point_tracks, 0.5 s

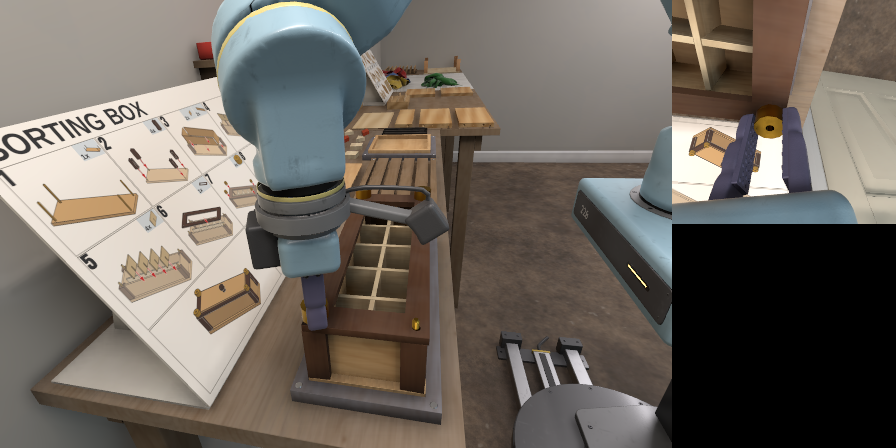R -17 75 318, 7 89 46, 15 44 -88, 22. Base. Camera 297, -7 -89 -46
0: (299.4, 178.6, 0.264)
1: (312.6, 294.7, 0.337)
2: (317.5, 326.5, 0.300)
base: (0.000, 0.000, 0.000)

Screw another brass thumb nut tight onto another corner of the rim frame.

0: (285.7, 180.8, 0.268)
1: (313.8, 306.2, 0.326)
2: (293.7, 315.6, 0.317)
